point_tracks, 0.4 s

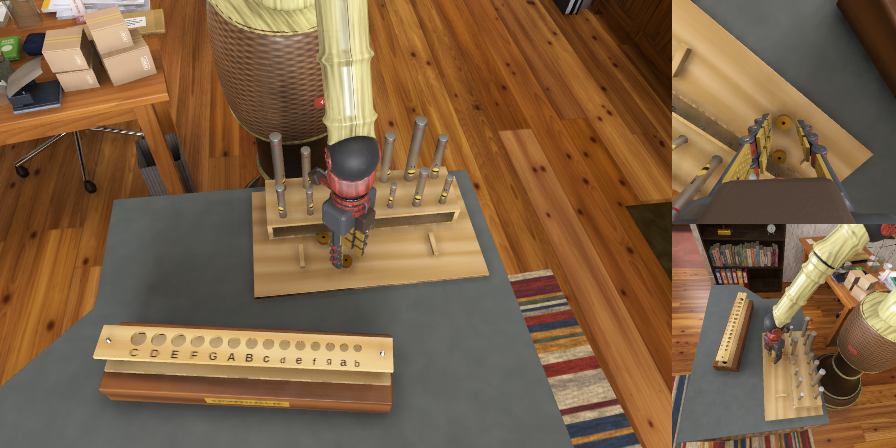R 20 56 958, -2 58 81, -66 60 -45, 39. Camera 860, 2 -59 -81
0: (347.6, 215.3, 0.860)
1: (354.6, 242.2, 0.971)
2: (335.3, 260.6, 0.945)

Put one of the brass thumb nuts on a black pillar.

0: (347.2, 221.3, 0.875)
1: (354.2, 247.0, 0.985)
2: (335.1, 265.3, 0.959)
